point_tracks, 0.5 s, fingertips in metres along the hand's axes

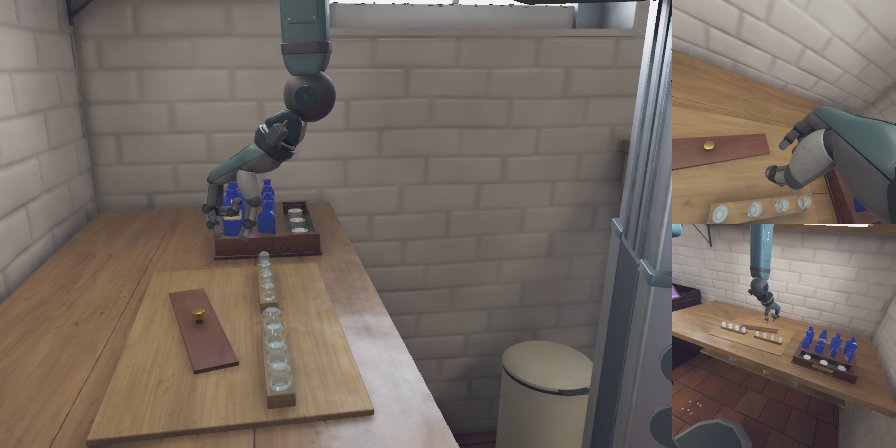R -161 11 842, -5 99 10, -94 -8 34, 17, tips 15 24 124, 16 70 125, 6 43 74. Camera 1159, 0 -96 -28
0: (232.6, 151.0, 0.830)
1: (240.5, 231.0, 0.835)
2: (219.2, 228.9, 0.848)
3 thumb: (0.015, 0.024, 0.124)
4 index: (0.016, 0.070, 0.125)
5 middle: (0.006, 0.043, 0.074)

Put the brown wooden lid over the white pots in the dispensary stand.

0: (202.1, 187.0, 0.758)
1: (213.1, 274.0, 0.764)
2: (188.0, 272.2, 0.771)
5 middle: (0.006, 0.043, 0.075)
